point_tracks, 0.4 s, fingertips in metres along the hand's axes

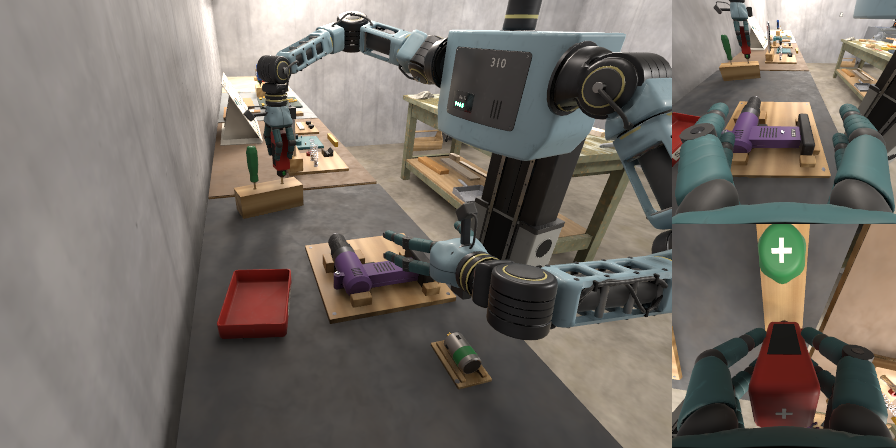R -162 -206 1013, -1 87 49, -49 -43 76, 35, tips 19 -25 130, 19 25 131, -19 25 131, -19 -26 131. L 155 30 605, -25 -26 93, 97 -12 22, 112, tips 19 66 131, 19 -66 131, -19 -66 131, -19 66 131. Base. Camera 489, 1 -87 -49
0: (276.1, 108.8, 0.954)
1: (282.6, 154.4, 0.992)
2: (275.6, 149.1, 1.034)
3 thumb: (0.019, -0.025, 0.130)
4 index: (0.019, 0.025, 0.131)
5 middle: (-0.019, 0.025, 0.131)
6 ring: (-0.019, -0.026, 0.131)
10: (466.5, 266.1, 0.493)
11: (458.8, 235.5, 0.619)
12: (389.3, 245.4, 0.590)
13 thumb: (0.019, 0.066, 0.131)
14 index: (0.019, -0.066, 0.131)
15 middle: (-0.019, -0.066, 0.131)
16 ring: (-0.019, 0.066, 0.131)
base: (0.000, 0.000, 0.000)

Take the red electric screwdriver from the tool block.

0: (274.4, 85.6, 0.924)
1: (280.2, 132.8, 0.968)
2: (275.0, 129.5, 0.998)
3 thumb: (0.018, -0.002, 0.122)
4 index: (0.019, -0.011, 0.114)
5 middle: (-0.019, -0.011, 0.114)
6 ring: (-0.019, 0.008, 0.116)
10: (466.7, 265.8, 0.493)
11: (458.9, 235.3, 0.620)
12: (389.4, 244.7, 0.590)
